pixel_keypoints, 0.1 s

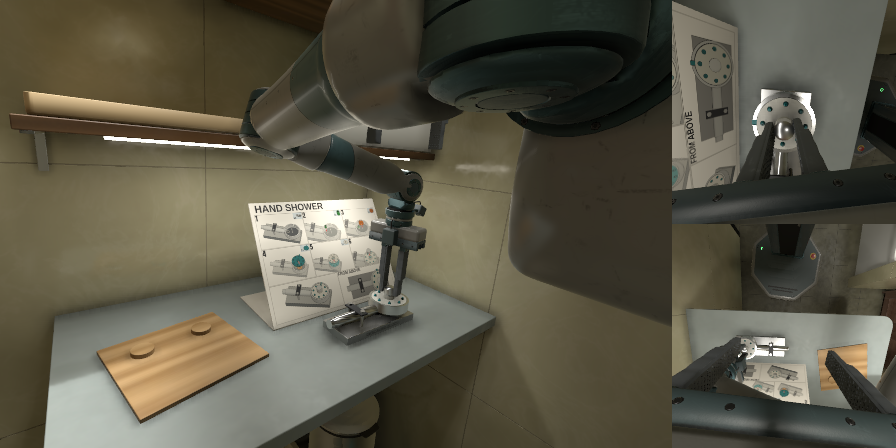R 117 -139 531, -7 97 21, -84 6 -53, 128. L 136 161 809, -8 97 23, 77 20 -60, 28. Base. Camera 406, 8 -97 -22

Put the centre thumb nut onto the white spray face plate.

R578255499600378500535367500 L559526500564600494542588505 B500500500
